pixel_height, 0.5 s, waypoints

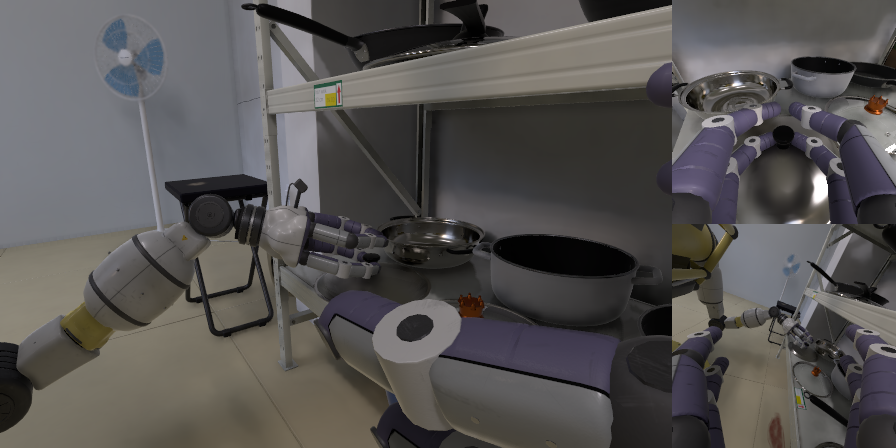R 114 57 179, -47 7 88, 81 -37 46, 202, tips 29 -117 235, 29 116 235, -29 116 235, -29 -116 235. L 68 275 805, 95 28 10, 11 0 -99, 12, tips 29 20 234, 29 -18 233, -29 -25 234, -29 23 234. Camera 352, -1 26 97, 100 3 0

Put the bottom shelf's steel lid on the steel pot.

L363246091500500500505t500501501i500496501m500505501r500497500
